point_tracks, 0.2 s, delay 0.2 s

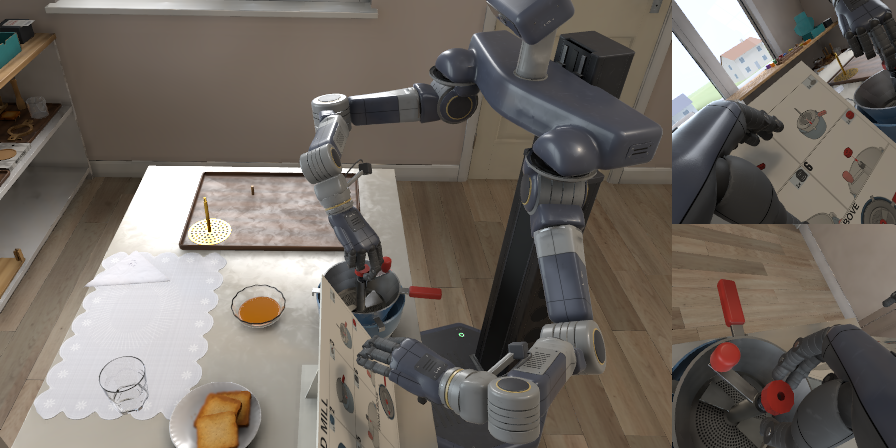R 54 90 1222, -2 80 60, 67 46 -58, 35, tips 15 22 124, 24 72 126, 6 72 125, -10 40 66, -21 39 59. L 102 245 954, -30 44 85, 69 71 -12, 96, tips 15 12 123, 21 -106 124, 4 -106 125, -13 -107 122, -28 -104 102. Base. Camera 992, 2 -80 -61
0: (363.0, 220.3, 1.150)
1: (351.5, 259.1, 1.238)
2: (369.5, 272.0, 1.206)
3: (0.015, 0.022, 0.124)
4: (0.024, 0.072, 0.126)
5: (0.006, 0.072, 0.125)
6: (-0.010, 0.040, 0.066)
7: (-0.021, 0.039, 0.059)
10: (428.6, 353.2, 0.852)
11: (421.7, 397.0, 0.947)
12: (372.2, 345.1, 0.961)
13: (0.015, 0.012, 0.123)
14: (0.021, -0.106, 0.124)
15: (0.004, -0.106, 0.125)
16: (-0.013, -0.107, 0.122)
17: (-0.028, -0.104, 0.102)
base: (0.000, 0.000, 0.000)

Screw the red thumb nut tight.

0: (363.7, 221.2, 1.149)
1: (356.2, 262.1, 1.232)
2: (365.6, 270.0, 1.213)
3: (0.016, 0.032, 0.122)
4: (0.024, 0.065, 0.125)
5: (0.006, 0.067, 0.124)
7: (-0.022, 0.039, 0.059)
10: (428.6, 353.7, 0.852)
11: (421.7, 397.4, 0.947)
12: (372.2, 345.5, 0.960)
